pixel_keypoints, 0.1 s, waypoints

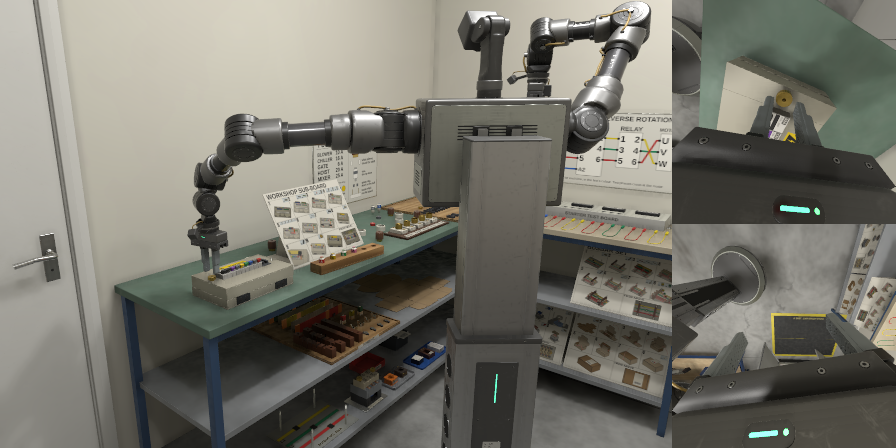R 658 -344 1694, 1 97 25, 44 -23 87, 110. L -384 137 1573, 1 97 25, -86 -12 49, 29. Base. Camera 635, -1 -97 -25

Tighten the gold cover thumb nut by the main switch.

R699289500 L373517503369572497383572508 B500500500
